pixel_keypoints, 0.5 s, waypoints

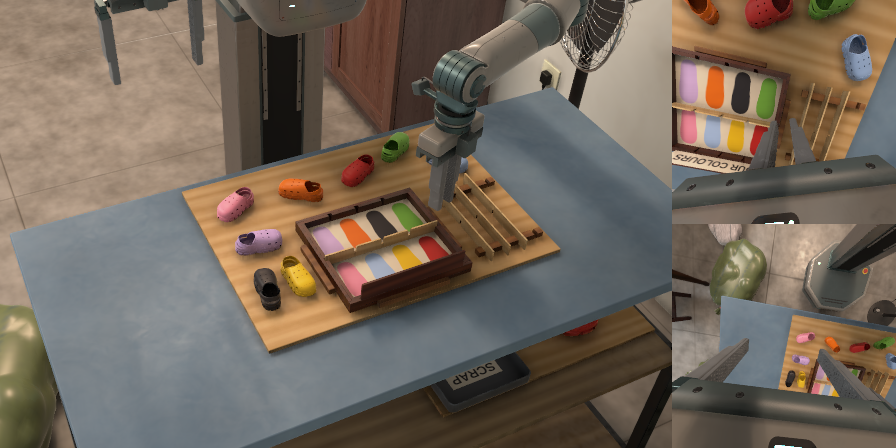R -291 -258 1434, -4 73 68, 88 -29 37, 128. L 191 -47 1606, -4 74 67, 68 -47 56, 22. Base. Camera 1118, 4 -74 -68

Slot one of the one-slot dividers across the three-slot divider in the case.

R313162500277278500364247500 L627383519628456515609465521 B500500500
